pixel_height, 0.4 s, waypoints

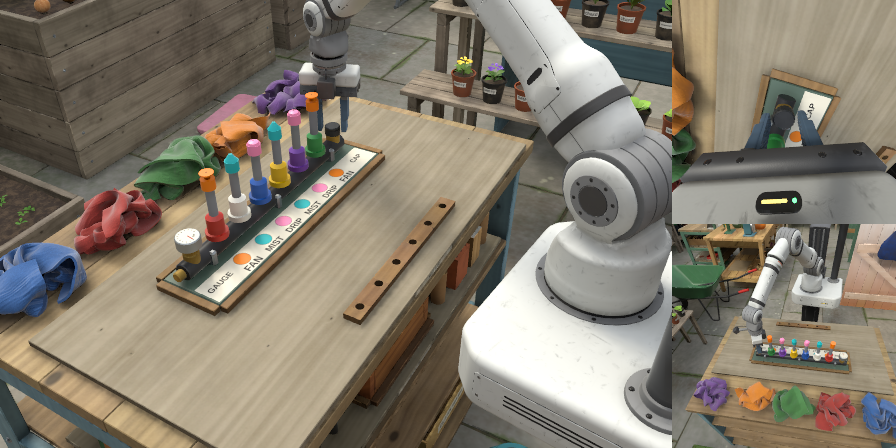R -33 663 1202, 0 100 0, 98 0 -18, 38. Base. Camera 752, -2 61 80, 100 4 0

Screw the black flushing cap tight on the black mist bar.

R331123088500526500480 B500500500
